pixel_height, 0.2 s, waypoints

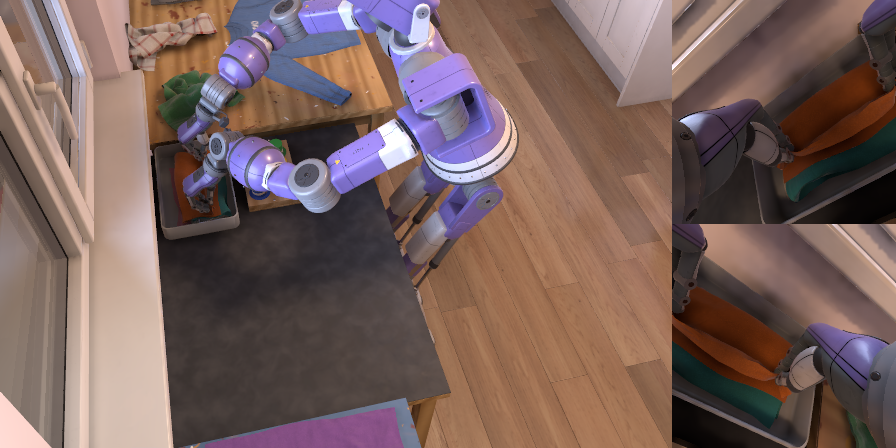R -390 1359 1337, 11 99 3, -97 11 -21, 0, tips 14 39 124, 21 49 125, 4 46 125, -13 47 121. L -352 1355 1163, 10 99 2, 97 -10 21, 0, tips 15 -37 126, 22 -49 125, 4 -46 125, -13 -47 121. Base. Camera 1392, 0 78 63, 100 1 0

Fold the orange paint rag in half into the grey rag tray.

R199156027500500500500t507543474i497473485m502488492r500501500 L205202033501500499500t508452471i495527485m502513491r500500500 B499501500
